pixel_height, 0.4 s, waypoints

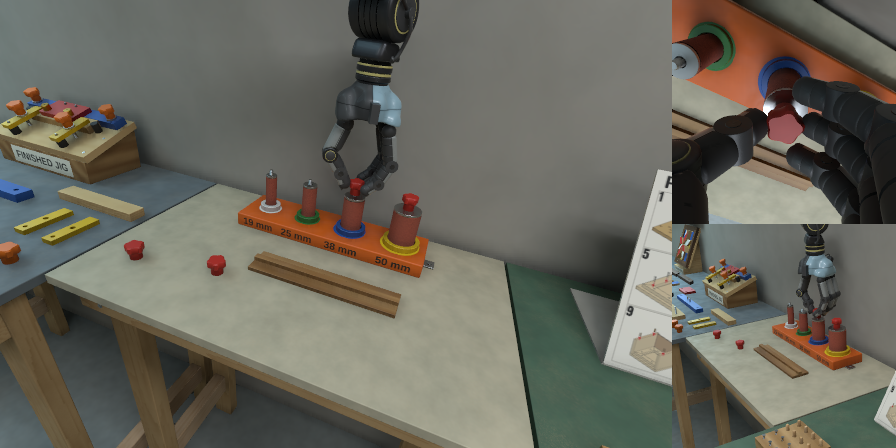R 69 238 608, 0 100 0, 100 0 8, 24, tips 0 -24 176, 30 15 176, 0 23 179, -30 14 176. Camera 384, 6 49 87, 99 -12 0

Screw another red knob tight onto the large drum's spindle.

R356177148500504499502t500498500i500501500m500501499r500502500
